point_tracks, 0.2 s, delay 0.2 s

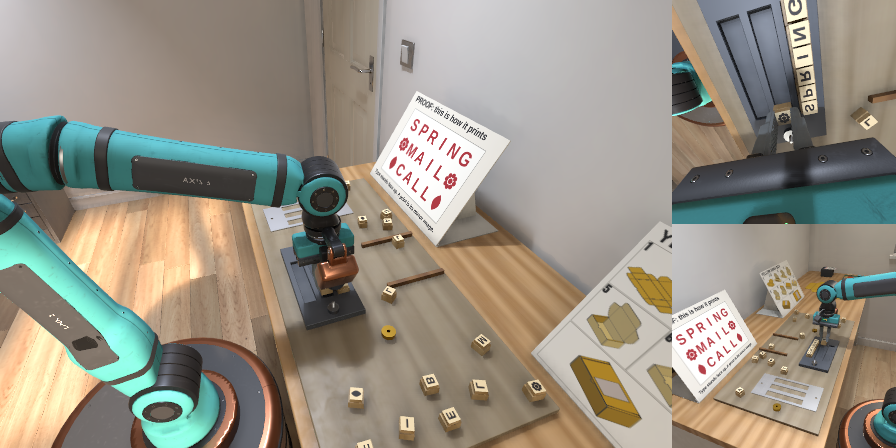R -22 117 755, 2 81 59, 95 -21 25, 19. Camera 1419, -2 -81 -58
0: (321.8, 233.3, 0.684)
1: (315.3, 281.6, 0.750)
2: (333.2, 277.0, 0.760)

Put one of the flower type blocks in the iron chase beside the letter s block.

0: (322.2, 239.3, 0.693)
1: (317.1, 286.2, 0.759)
2: (332.2, 282.3, 0.767)
